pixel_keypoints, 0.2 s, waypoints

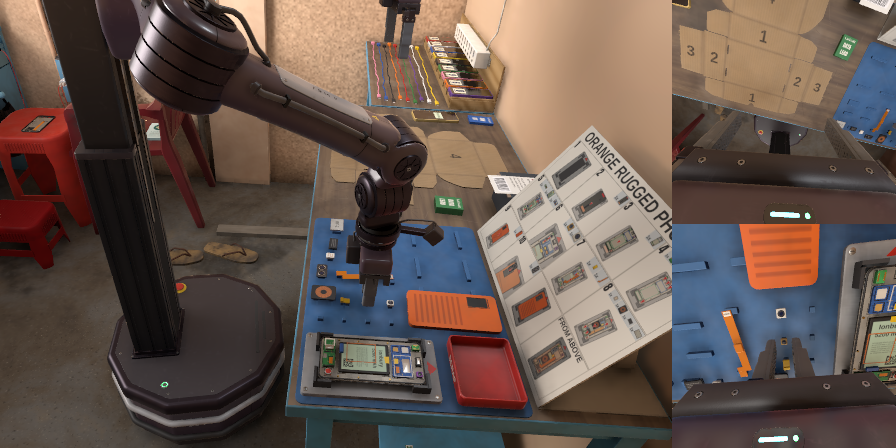R 56 119 808, -6 80 60, -4 60 -80, 20. L 131 -393 1025, -6 80 60, 16 60 -78, 110. Base. Camera 607, 6 -80 -60

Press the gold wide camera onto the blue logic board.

R539522500531590500531615500 L567144500 B500500500
